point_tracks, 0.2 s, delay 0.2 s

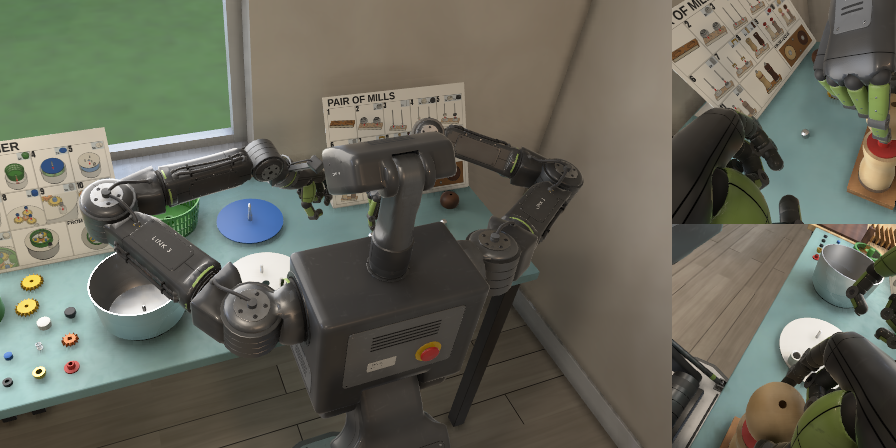R 114 6 1319, 5 90 43, -94 19 -29, 31, tips 16 15 124, 15 76 125, 6 45 63, -10 43 56, -22 42 51. L -27 -28 1308, 30 80 51, -41 59 -69, 13, tips 18 -27 107, 17 -67 108, 6 -44 74, -10 -40 66, -22 -39 59. Base. Camera 1079, 6 -74 -67
0: (385.7, 174.9, 1.268)
1: (396.7, 223.4, 1.327)
2: (375.8, 227.7, 1.312)
3: (0.016, 0.015, 0.124)
4: (0.015, 0.076, 0.125)
5: (0.006, 0.045, 0.063)
6: (-0.010, 0.043, 0.056)
7: (-0.022, 0.042, 0.051)
10: (305.3, 163.8, 1.246)
11: (319.7, 214.7, 1.296)
12: (326.0, 206.1, 1.319)
13: (0.018, -0.027, 0.107)
14: (0.017, -0.067, 0.108)
15: (0.006, -0.044, 0.074)
16: (-0.010, -0.040, 0.066)
17: (-0.022, -0.039, 0.059)
base: (0.000, 0.000, 0.000)

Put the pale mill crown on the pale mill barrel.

0: (385.4, 178.7, 1.275)
1: (393.2, 227.4, 1.332)
2: (378.6, 230.4, 1.321)
3: (0.016, 0.033, 0.121)
4: (0.017, 0.059, 0.122)
6: (-0.010, 0.043, 0.055)
10: (305.2, 163.7, 1.246)
11: (319.6, 214.7, 1.297)
12: (325.8, 206.1, 1.319)
13: (0.017, -0.027, 0.106)
17: (-0.021, -0.039, 0.059)
